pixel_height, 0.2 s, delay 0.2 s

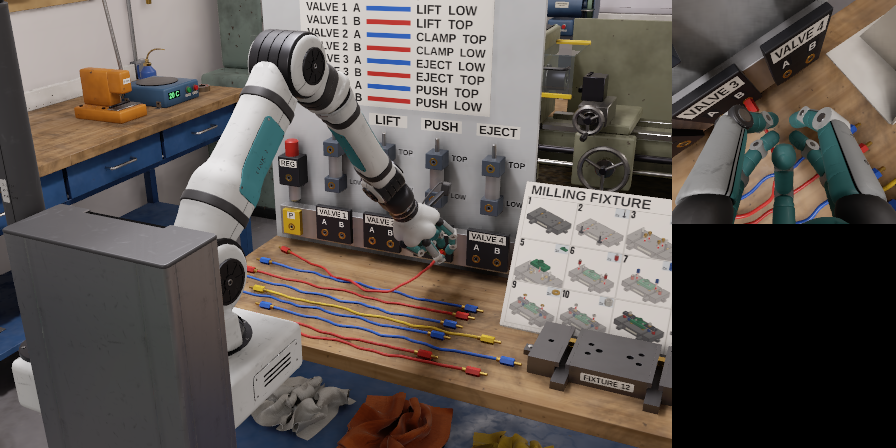R 200 701 1544, 49 79 36, -32 55 -78, 24, tips 0 -25 147, 23 -7 147, 9 12 146, 12 -17 93, -13 -4 147. Base. Camera 799, -1 38 93, 100 3 0

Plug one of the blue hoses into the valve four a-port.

R437260087490550494501t500500500i500500499m500500500r500500501l500500499 B500500500
